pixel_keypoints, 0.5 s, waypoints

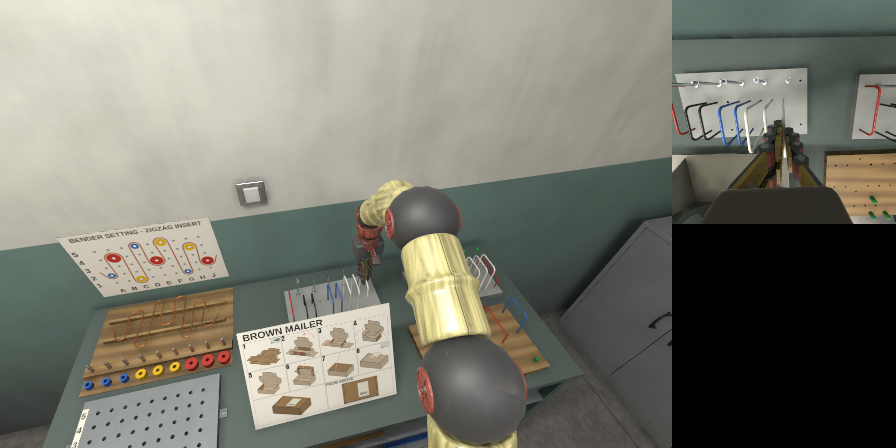R 98 178 1093, 0 74 67, 97 -16 19, 3. Base. Camera 1897, 0 -74 -67

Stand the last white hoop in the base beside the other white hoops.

R530544506525580506530579505 B500500500
